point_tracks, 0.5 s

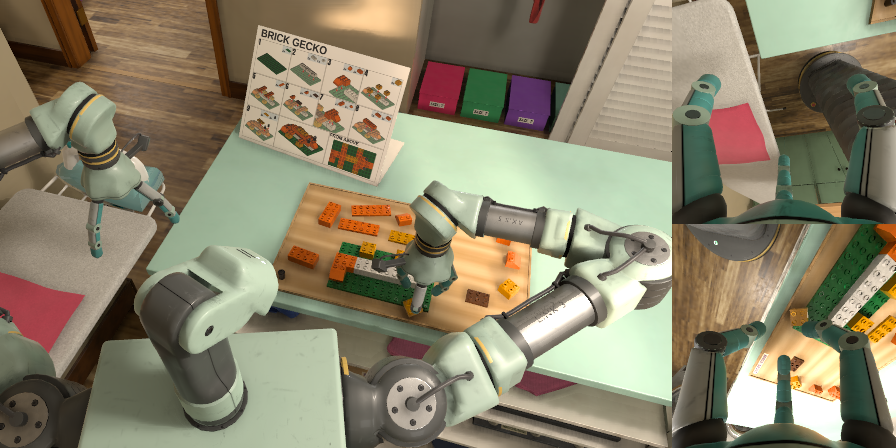R 159 131 1004, -1 65 76, 30 -73 62, 47, tips 0 -32 147, 27 15 147, -27 16 147. L -381 -9 967, -2 65 76, 100 -4 6, 142, tips 0 82 147, 71 -41 147, -71 -41 147. Base. Camera 970, 2 -65 -76
0: (428.1, 254.1, 0.912)
1: (415.0, 306.6, 0.983)
2: (422.2, 278.0, 1.025)
3: (0.000, -0.032, 0.147)
4: (0.027, 0.015, 0.147)
5: (-0.027, 0.016, 0.147)
10: (106.8, 170.4, 0.876)
11: (172.2, 216.1, 0.972)
12: (81.9, 219.9, 0.962)
13: (0.000, 0.082, 0.147)
14: (0.071, -0.041, 0.147)
15: (-0.071, -0.041, 0.147)
base: (0.000, 0.000, 0.000)

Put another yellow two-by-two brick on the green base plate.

0: (422.2, 270.5, 0.943)
1: (402.4, 306.3, 1.037)
2: (428.9, 287.6, 1.055)
4: (0.028, 0.016, 0.147)
5: (-0.028, 0.015, 0.147)
10: (106.8, 170.5, 0.876)
11: (172.2, 216.2, 0.972)
12: (81.9, 220.0, 0.962)
